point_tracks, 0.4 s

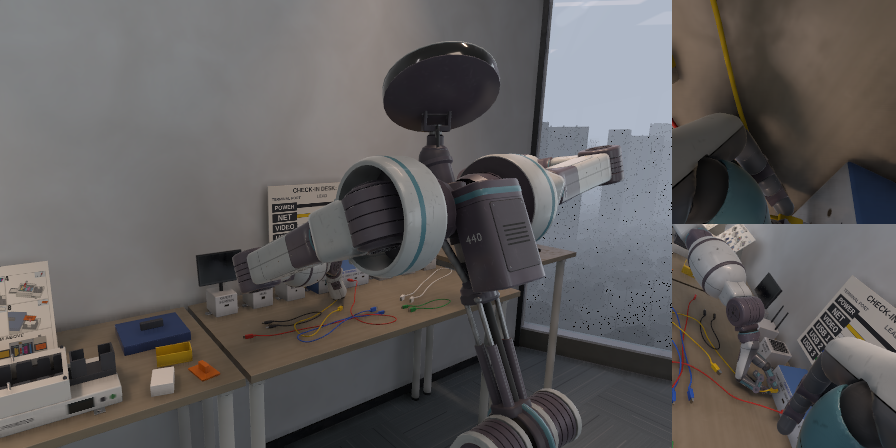R 362 29 1687, -18 95 25, -98 -20 3, 9, tips 22 37 153, 23 79 155, 9 54 93. L 1 254 1801, 4 1 100, -36 -93 2, 0, tips 18 -46 153, 24 -71 155, 9 -56 78. Base. Camera 1425, 0 -98 -18
0: (434.4, 200.8, 1.657)
1: (430.8, 231.0, 1.686)
2: (423.5, 229.6, 1.687)
3: (0.022, 0.037, 0.153)
4: (0.023, 0.079, 0.155)
5: (0.009, 0.054, 0.093)
10: (334.0, 287.7, 1.681)
11: (334.3, 281.4, 1.801)
12: (336.0, 285.8, 1.800)
13: (0.018, -0.046, 0.153)
14: (0.024, -0.071, 0.155)
15: (0.009, -0.056, 0.078)
base: (0.000, 0.000, 0.000)

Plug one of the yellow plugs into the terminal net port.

0: (434.2, 200.9, 1.658)
1: (430.6, 231.1, 1.687)
2: (423.3, 229.6, 1.688)
5: (0.009, 0.054, 0.092)
10: (333.3, 288.1, 1.684)
11: (333.7, 281.3, 1.804)
12: (335.5, 285.7, 1.803)
13: (0.023, -0.067, 0.145)
14: (0.028, -0.049, 0.146)
